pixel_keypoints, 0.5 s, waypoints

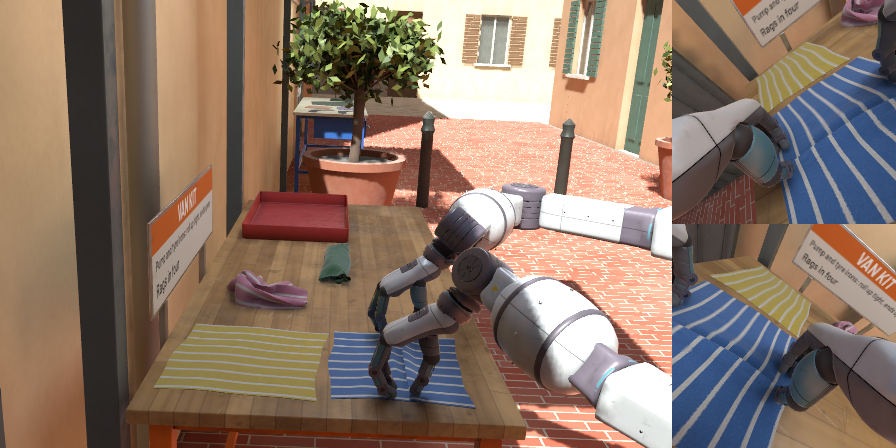R 134 230 1454, -5 97 26, -100 -5 0, 25, tips 22 36 153, 29 81 155, 6 82 154. L 124 291 1220, -5 97 25, 100 6 -4, 22, tips 21 -38 152, 30 -80 154, 6 -82 154. Base. Camera 1459, 4 -97 -26

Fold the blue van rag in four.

R564581501568661501553659501t500509498i500495499m500497499 L572650501577742501556741500t500497500i500503499m500502500 B500500500
